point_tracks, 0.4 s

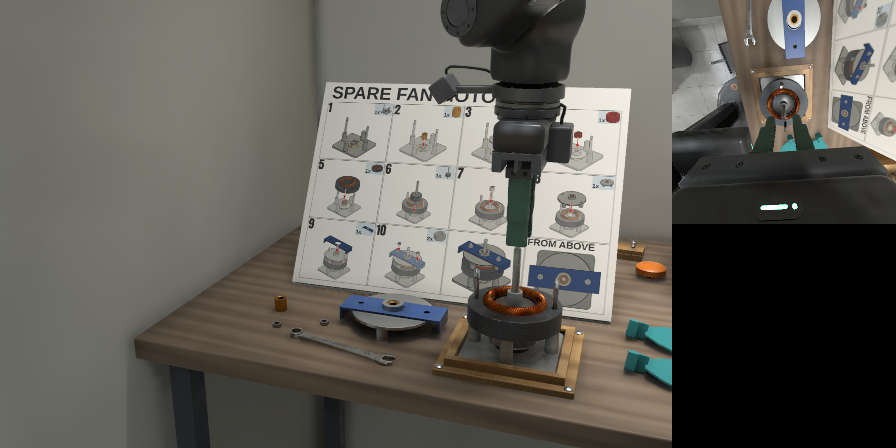R 193 6 747, 2 95 30, 37 -29 88, 24. Base. Camera 383, -2 -95 -30
0: (525.7, 114.8, 0.710)
1: (515.3, 235.2, 0.727)
2: (521.5, 222.8, 0.766)
base: (0.000, 0.000, 0.000)

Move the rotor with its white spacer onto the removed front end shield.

0: (523.4, 144.0, 0.719)
1: (513.3, 262.3, 0.736)
2: (519.5, 248.7, 0.775)
